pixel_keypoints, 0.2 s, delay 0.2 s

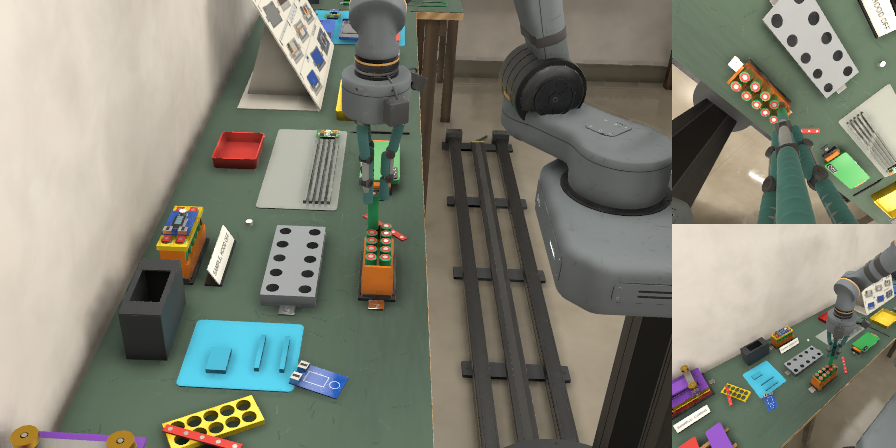R 59 -51 1248, 0 84 54, -100 -4 7, 17. Base. Camera 762, 0 -84 -54

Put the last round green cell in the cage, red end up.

R538356505543460505530458504 B500500500
